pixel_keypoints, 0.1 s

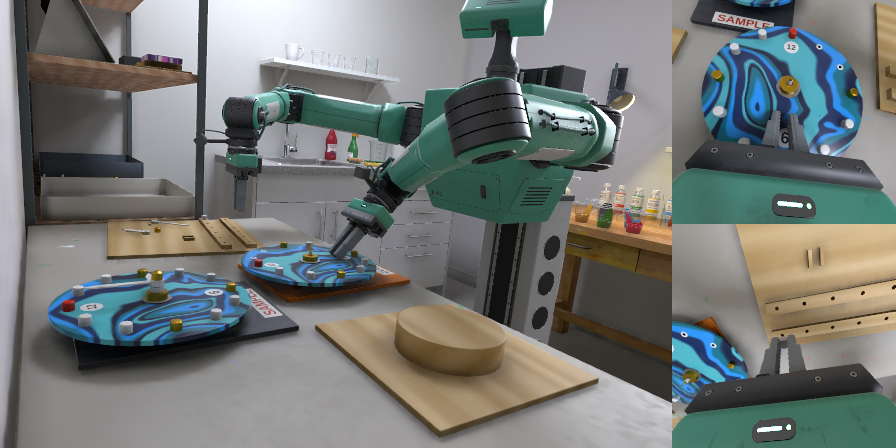R -225 -44 1083, -8 98 19, -43 -21 88, 12. L 4 57 950, -64 74 -21, -51 -21 84, 13. Base. Camera 292, 8 -98 -19

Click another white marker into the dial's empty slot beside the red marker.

R408396451408479456406477447 L536480500496541503505548498 B500500500
